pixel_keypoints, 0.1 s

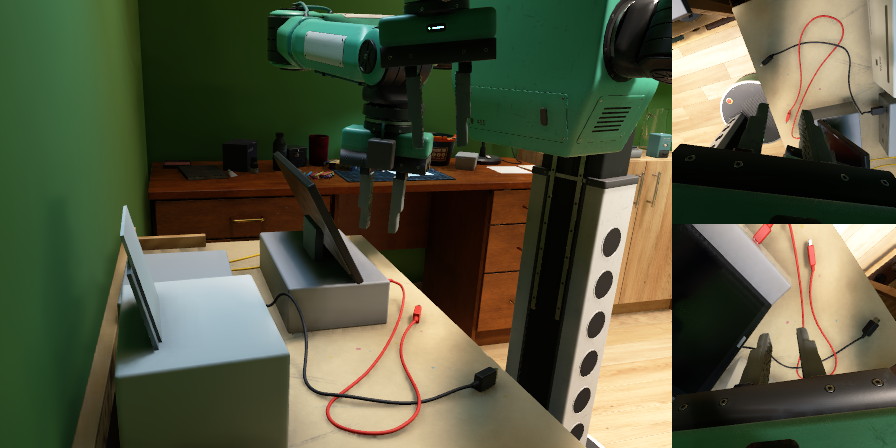R 58 -4 742, -7 95 29, 96 15 -25, 28. L 109 -94 584, 8 95 31, -98 2 20, 34. Camera 372, 4 -96 -28

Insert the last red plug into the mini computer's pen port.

R568400555544523550577529553 L606172507573350519623356501
